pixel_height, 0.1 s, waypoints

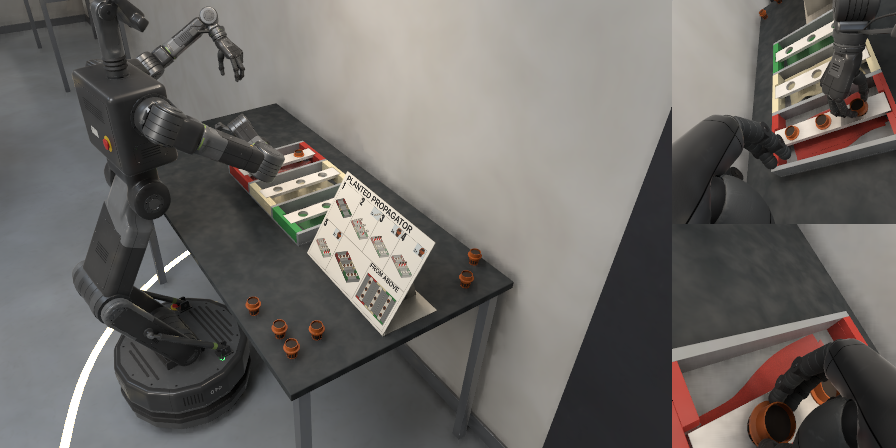R -302 1080 1894, 0 100 0, 38 0 93, 29, tips 15 23 125, 24 65 125, 7 69 126, -10 43 56, -22 42 51. L -406 824 2120, 0 100 -1, -79 0 61, 72, tips 15 -3 124, 24 -90 126, 6 -90 125, -10 -40 66, -21 -39 60. Base. Camera 1157, 0 59 81, 100 -1 0

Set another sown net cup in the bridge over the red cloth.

R255162072500500499486t501512498i500497499m500492497r500500500l501500501 L230074332500500499499t500500500i500499500m500499500r500500500l499500500 B501500500
